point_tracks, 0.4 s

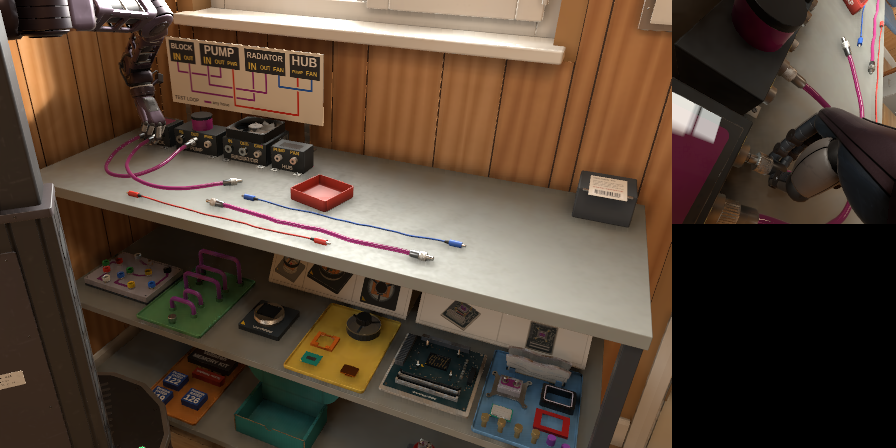R -509 -235 1577, -34 76 55, 72 59 -38, 7, tips 10 27 104, 21 45 106, 6 48 106, -8 35 47, -18 35 43. Base. Camera 592, 2 -88 -48
0: (157.6, 99.5, 1.510)
1: (147.5, 135.3, 1.582)
2: (153.3, 140.5, 1.571)
3: (0.010, 0.027, 0.104)
4: (0.021, 0.045, 0.106)
5: (0.006, 0.048, 0.106)
6: (-0.008, 0.035, 0.047)
7: (-0.018, 0.035, 0.043)
base: (0.000, 0.000, 0.000)

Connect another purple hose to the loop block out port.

0: (158.3, 99.1, 1.513)
1: (149.0, 135.4, 1.583)
2: (153.3, 139.3, 1.576)
3: (0.019, 0.068, 0.079)
4: (0.015, 0.023, 0.093)
5: (0.003, 0.025, 0.092)
6: (-0.009, 0.034, 0.048)
